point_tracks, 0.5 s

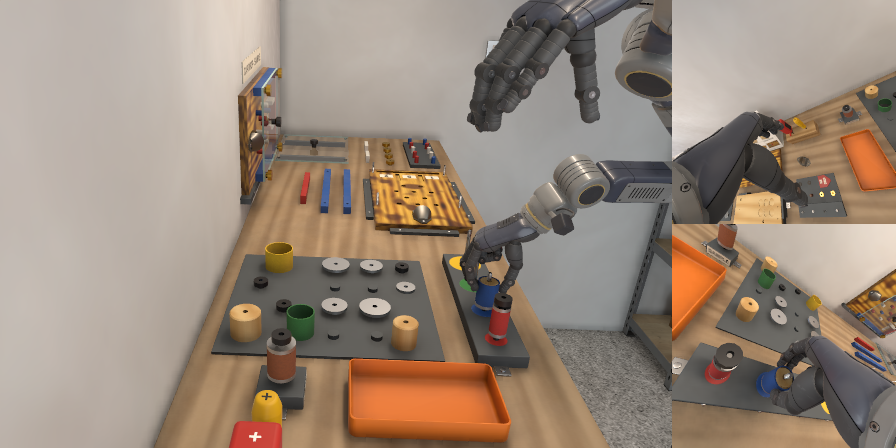R 275 108 1005, -4 91 41, -96 -15 24, 33, tips 15 23 124, 24 71 125, 7 72 125, -10 43 56, -22 42 51. L 189 -105 528, -3 91 41, 97 -7 23, 96, tips 15 12 123, 21 -106 124, 4 -106 125, -13 -107 122, -28 -104 102. Base. Camera 574, 4 -91 -41
0: (499.0, 222.3, 0.956)
1: (503.6, 285.6, 0.999)
2: (473.4, 280.5, 1.012)
3: (0.015, 0.023, 0.124)
4: (0.024, 0.071, 0.125)
5: (0.007, 0.072, 0.125)
6: (-0.010, 0.043, 0.056)
7: (-0.022, 0.042, 0.051)
10: (560.5, -28.1, 0.479)
11: (588.5, 109.8, 0.542)
12: (479.5, 112.6, 0.515)
13: (0.015, 0.012, 0.123)
14: (0.021, -0.106, 0.124)
15: (0.004, -0.106, 0.125)
16: (-0.013, -0.107, 0.122)
17: (-0.028, -0.104, 0.102)
base: (0.000, 0.000, 0.000)

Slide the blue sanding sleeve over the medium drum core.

0: (496.3, 203.2, 0.947)
1: (507.3, 269.2, 0.987)
2: (464.7, 262.0, 1.006)
3: (0.015, 0.010, 0.124)
4: (0.024, 0.084, 0.125)
5: (0.007, 0.085, 0.126)
6: (-0.010, 0.041, 0.059)
7: (-0.022, 0.040, 0.054)
10: (560.5, -28.1, 0.479)
11: (588.6, 109.8, 0.542)
12: (479.6, 112.7, 0.515)
base: (0.000, 0.000, 0.001)
